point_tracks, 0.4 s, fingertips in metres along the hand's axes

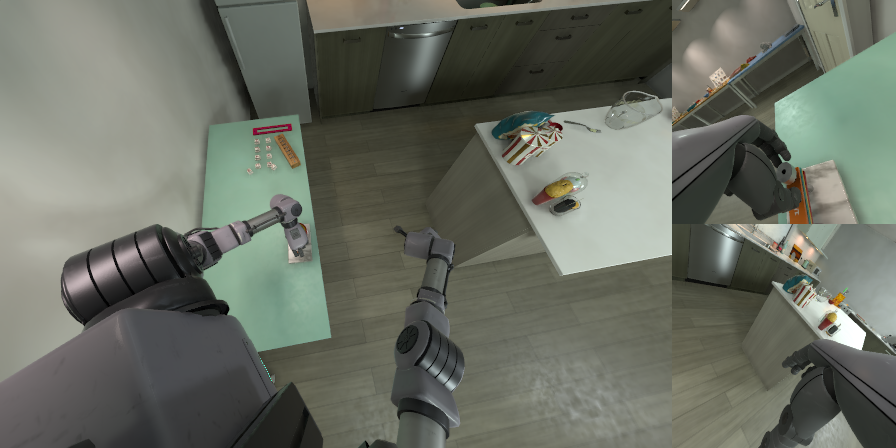R 316 74 867, 0 40 92, 81 -54 24, 96, tips 15 -12 123, 26 105 124, 5 106 125, -16 106 122, -40 102 103. L -170 102 962, -1 40 92, -41 -84 36, 36, tips 15 -22 124, 23 -72 125, 5 -72 125, -11 -41 61, -27 -38 55. Base. Camera 1030, 0 -40 -92
0: (428.6, 230.5, 0.757)
1: (405.8, 250.6, 0.853)
2: (427.4, 233.8, 0.880)
3 thumb: (0.015, -0.012, 0.123)
4 index: (0.026, 0.105, 0.124)
5 middle: (0.005, 0.106, 0.125)
6 ring: (-0.016, 0.106, 0.122)
7 little: (-0.040, 0.102, 0.103)
10: (290.8, 237.0, 0.852)
11: (293.2, 241.0, 0.972)
12: (297.8, 252.4, 0.952)
13 thumb: (0.015, -0.022, 0.124)
14 index: (0.023, -0.072, 0.125)
15 middle: (0.005, -0.072, 0.125)
16 ring: (-0.011, -0.041, 0.061)
17 little: (-0.027, -0.038, 0.055)
base: (0.000, 0.000, 0.000)

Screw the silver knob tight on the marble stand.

0: (428.6, 230.6, 0.757)
1: (405.7, 250.6, 0.853)
2: (427.4, 233.9, 0.880)
10: (290.6, 237.1, 0.852)
11: (289.3, 245.0, 0.964)
12: (301.6, 248.5, 0.959)
16 ring: (-0.011, -0.041, 0.065)
17 little: (-0.027, -0.038, 0.059)
